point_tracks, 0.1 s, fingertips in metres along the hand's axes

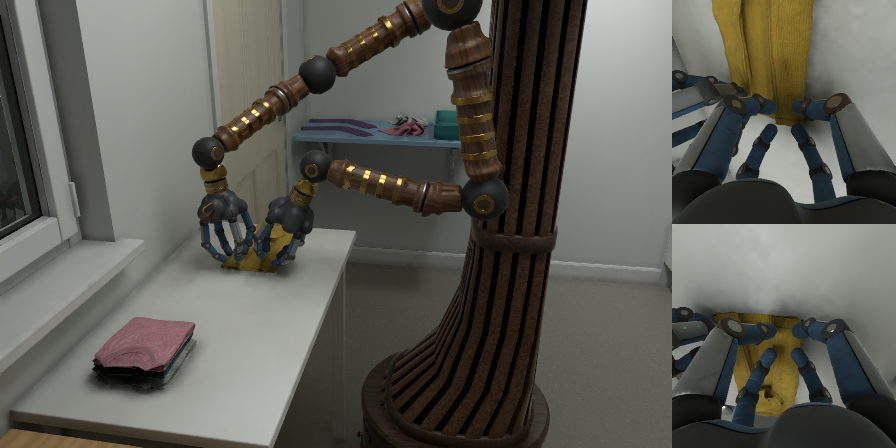R -281 78 1607, 16 92 35, -55 -21 81, 38, tips 0 -29 179, 29 0 179, 0 29 179, -29 0 179. L -173 81 1583, -44 79 43, 76 7 65, 38, tips 0 29 179, 28 0 179, 0 -28 179, -29 0 179. Base. Camera 1521, -1 -92 -38
0: (221.9, 210.7, 1.565)
1: (236.4, 254.2, 1.583)
2: (227.7, 248.9, 1.630)
3 thumb: (0.000, -0.029, 0.179)
4 index: (0.029, 0.000, 0.179)
5 middle: (0.000, 0.029, 0.179)
6 ring: (-0.029, 0.000, 0.179)
10: (288.7, 217.5, 1.532)
11: (279.5, 253.4, 1.602)
12: (261.7, 252.6, 1.564)
13 thumb: (0.000, 0.029, 0.179)
14 index: (0.028, 0.000, 0.179)
15 middle: (0.000, -0.028, 0.179)
16 ring: (-0.029, 0.000, 0.179)
base: (0.000, 0.000, 0.000)

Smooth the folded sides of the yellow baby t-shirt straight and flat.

0: (222.5, 214.6, 1.570)
1: (236.8, 258.0, 1.588)
2: (228.2, 252.7, 1.635)
4 index: (0.029, 0.000, 0.180)
5 middle: (0.001, 0.030, 0.179)
6 ring: (-0.030, 0.000, 0.180)
10: (289.0, 221.8, 1.537)
11: (279.8, 257.3, 1.607)
12: (262.0, 256.6, 1.569)
13 thumb: (0.000, 0.030, 0.179)
